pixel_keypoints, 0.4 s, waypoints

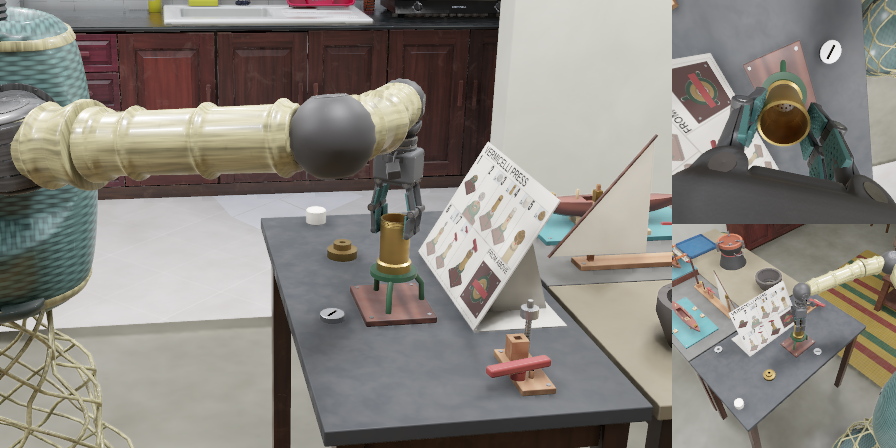R 111 0 1825, -3 94 34, -88 -18 43, 53. Camera 791, 2 -94 -34

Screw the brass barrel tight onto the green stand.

R561407500568506495548490505
